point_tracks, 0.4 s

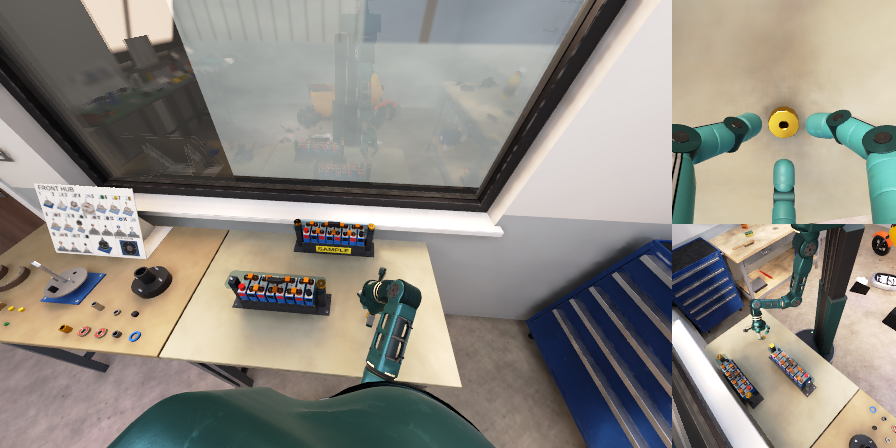R 122 300 761, 0 70 72, 65 55 -52, 41, tips 0 -29 152, 25 14 152, -25 15 153. Base. Head 34 46. Camera 1651, 0 -70 -72
0: (375.7, 295.0, 0.674)
1: (364.4, 304.7, 0.777)
2: (377.7, 318.4, 0.744)
3: (0.000, -0.029, 0.152)
4: (0.025, 0.014, 0.152)
5: (-0.025, 0.015, 0.153)
base: (0.000, 0.000, 0.000)
head: (0.599, 0.801)

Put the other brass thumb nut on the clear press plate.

0: (374.9, 297.1, 0.685)
1: (364.0, 306.5, 0.787)
2: (377.2, 320.0, 0.755)
5: (-0.025, 0.015, 0.152)
